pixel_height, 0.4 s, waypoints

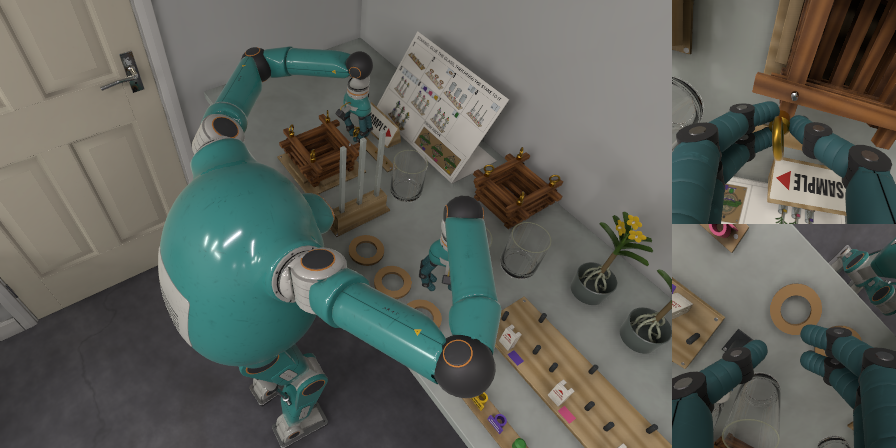R 245 972 619, 0 100 -1, -97 0 23, 25, tips 0 -22 146, 12 21 147, -12 20 146. L 67 1026 1178, -1 100 0, -70 -1 71, 7, tips 0 12 146, 12 -12 146, -12 -12 146. Base. Camera 1178, 1 78 63, 100 -1 0

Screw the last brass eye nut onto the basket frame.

R442282206500500500499t500501500i500500500m500500500 L351134146500500500493t500494498i500505498m500504499
